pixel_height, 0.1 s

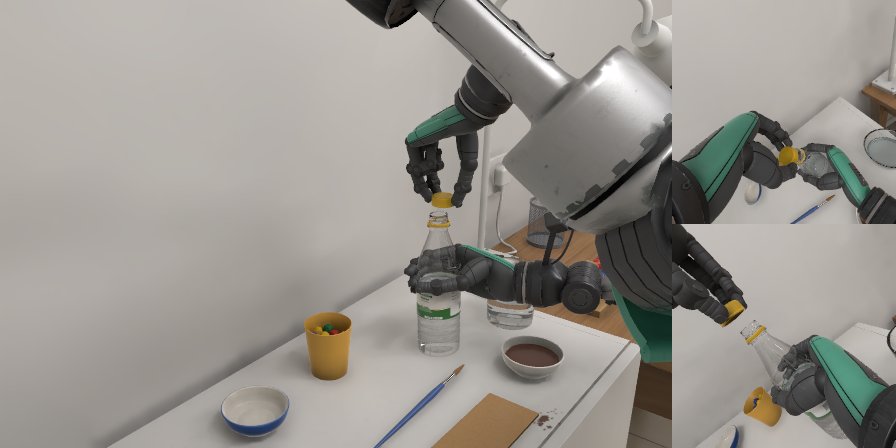R 108 430 877, -96 17 -23, -25 -9 96, 20, tips 16 25 122, 20 64 124, 5 56 124, -12 63 119, -28 83 110. L 140 303 881, 0 100 1, 70 1 -72, 24, tips 16 -25 124, 24 -63 126, 6 -64 125, -10 -43 56, -22 -42 51. Camera 548, -1 36 93, 100 2 0

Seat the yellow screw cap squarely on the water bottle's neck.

R417279116500500500485t502521495i500488497m500491495r500495498l500501500 L442192245500500500484t500487497i499507498m500506498r500500500l501500500
